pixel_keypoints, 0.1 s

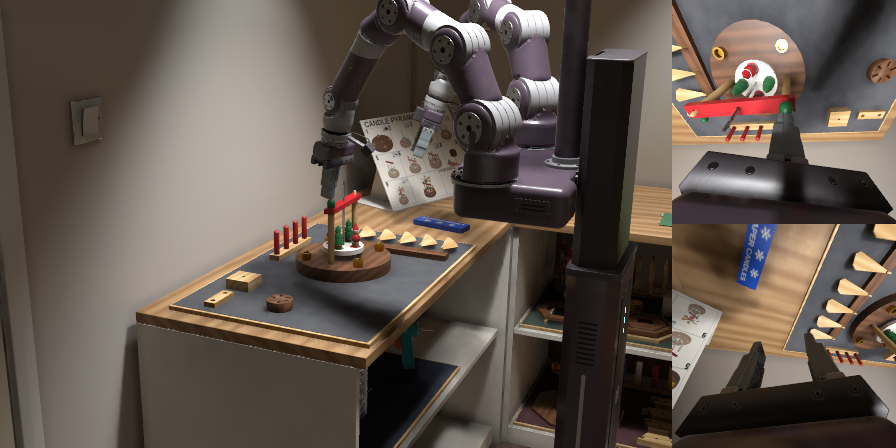R 227 -204 2467, -34 90 26, 0 28 -96, 56. L -19 -74 2077, -13 91 39, -65 22 -73, 0. Base. Camera 728, 0 -96 -28

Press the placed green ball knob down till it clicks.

R596329500 L498385501488459501494455501 B500500500
